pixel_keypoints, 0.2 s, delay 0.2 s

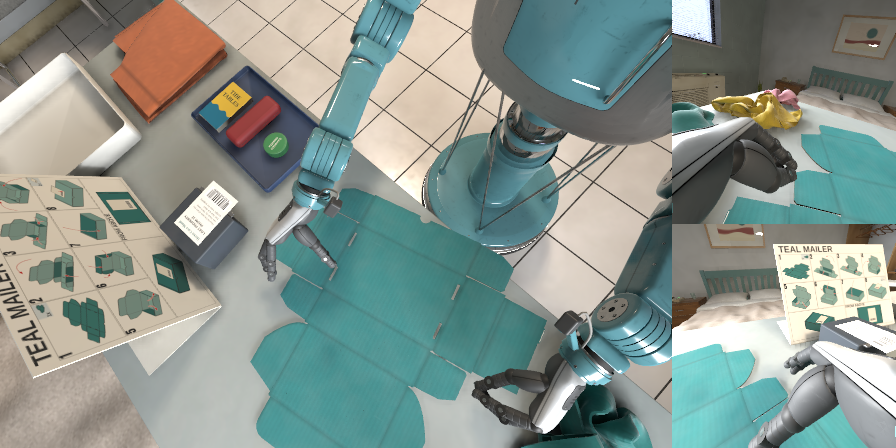R -66 83 633, 26 83 49, -97 21 16, 96, tips 15 -12 123, 21 106 124, 4 106 125. L 230 263 530, -68 17 71, 7 -95 29, 0, tips 14 -41 124, 22 -51 125, 4 -49 125. Base. Camera 1463, -15 -30 -94

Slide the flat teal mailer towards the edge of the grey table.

R451489545t500500500i500500500 L721758564t500498499i499502500m500500500 B500500500
